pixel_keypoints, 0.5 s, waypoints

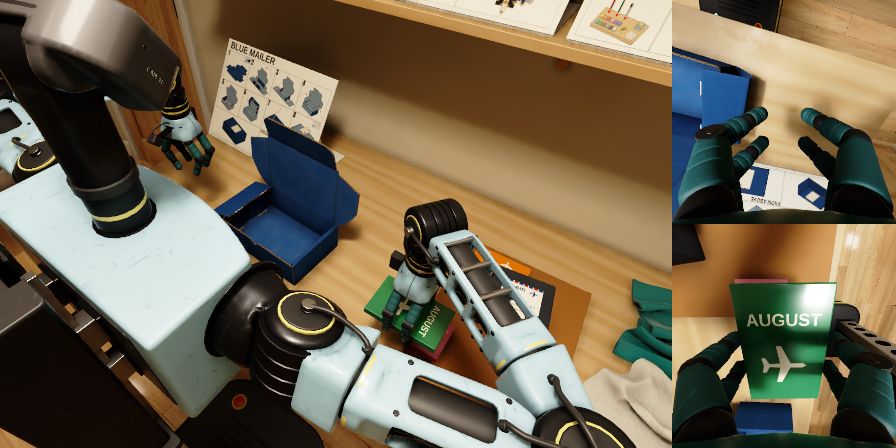R 133 153 713, -2 68 73, -58 59 -57, 84, tips 18 -50 131, 19 50 131, -19 50 132, -19 -50 132. L -342 -144 940, -2 69 72, -92 -29 26, 34, tips 18 25 131, 19 -25 131, -19 -25 131, -19 24 131. Base. Camera 743, 2 -69 -72

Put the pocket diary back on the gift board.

R669663409654683418636749423t500513501i500478501m500480501r500521501 L343341500346403501367413499t500499500i500500500m500500500r500500500 B500500500
